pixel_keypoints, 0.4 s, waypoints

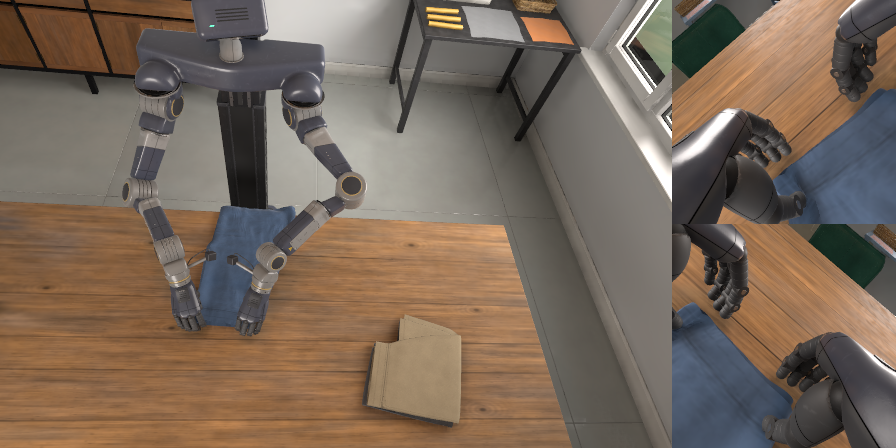R -406 274 1295, 3 57 82, 28 78 -56, 41, tips 15 19 124, 21 75 125, 4 75 126, -13 75 122, -27 78 109. L -274 288 1303, -25 56 79, 24 -76 61, 42, tips 15 -18 124, 21 -75 125, 4 -75 125, -13 -76 122, -28 -78 110. Base. Camera 2044, 12 -58 -81

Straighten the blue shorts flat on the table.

R353612508364622509367653505t500500500i500500500m500500500r500500500l500500500 L412620508412632505406656509t500500500i500500500m500500500r500499500l500499500 B500500500
